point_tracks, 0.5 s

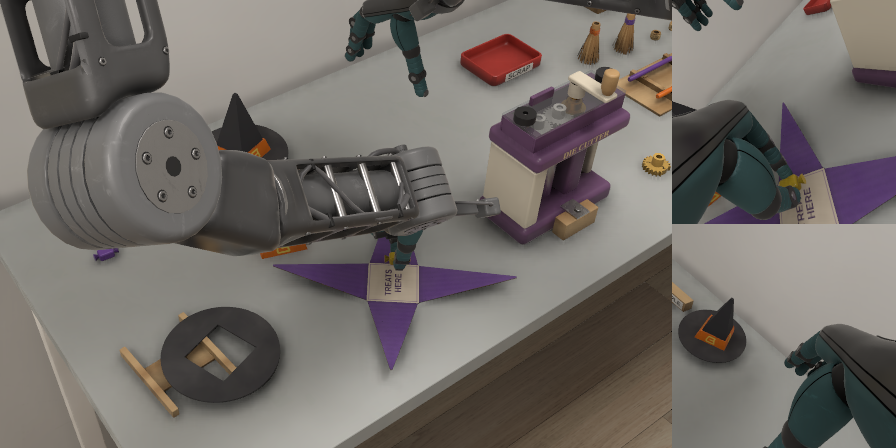R 65 -200 1154, 0 72 70, -71 -49 50, 96, tips 15 -12 123, 21 106 124, 4 106 125, -13 107 122. L 75 35 1090, 0 72 69, 16 68 -71, 3, tips 15 -34 124, 16 -58 126, 6 -45 63, -10 -43 55. Base. Camera 826, 0 -72 -69
0: (389.9, -15.9, 1.070)
1: (419.6, 86.6, 1.125)
2: (353.1, 50.2, 1.183)
3: (0.015, -0.012, 0.123)
4: (0.021, 0.106, 0.124)
5: (0.004, 0.106, 0.125)
6: (-0.013, 0.107, 0.122)
10: (401.1, 177.5, 1.007)
11: (398.4, 258.4, 1.082)
12: (394.5, 245.3, 1.098)
13: (0.015, -0.034, 0.124)
14: (0.016, -0.058, 0.126)
15: (0.006, -0.045, 0.063)
16: (-0.010, -0.043, 0.055)
base: (0.000, 0.000, 0.000)

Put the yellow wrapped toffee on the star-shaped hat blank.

0: (390.1, -15.7, 1.070)
1: (419.7, 86.9, 1.124)
2: (353.2, 50.5, 1.182)
10: (409.8, 175.4, 1.009)
11: (406.8, 255.8, 1.084)
12: (403.8, 244.1, 1.099)
13: (0.016, -0.047, 0.120)
14: (0.017, -0.046, 0.121)
